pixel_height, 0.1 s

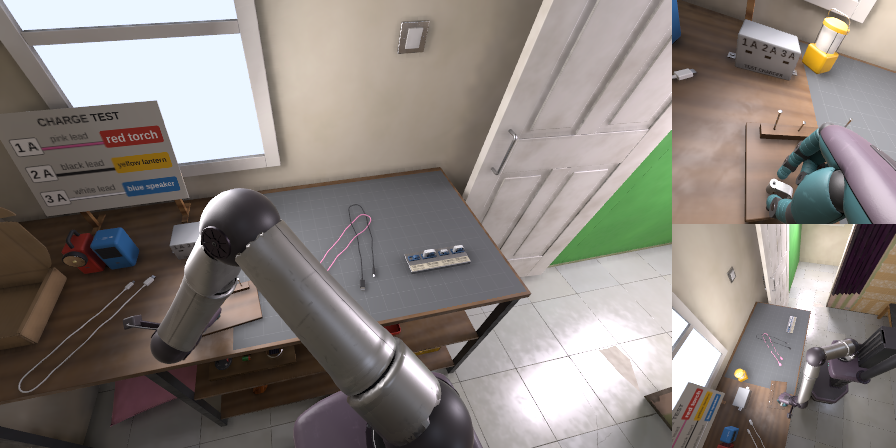R -367 775 351, -28 96 5, 14 -1 99, 9, tips 15 30 125, 15 64 126, 7 43 74, -10 40 66, -21 39 59. Base. Camera 808, 0 74 68, 100 0 0

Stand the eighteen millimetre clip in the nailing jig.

R196323033500500500491t500506500i501494500m500500500r500500500l500500499
